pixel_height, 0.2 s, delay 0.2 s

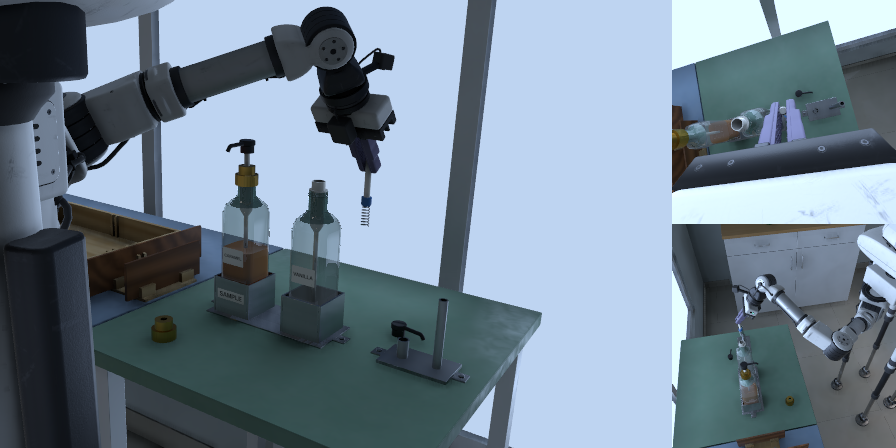R 61 179 987, 32 81 49, 84 0 -55, 9. Base. Camera 491, 1 27 96, 100 -5 0

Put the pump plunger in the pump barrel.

R335111384500492500491 B500500500
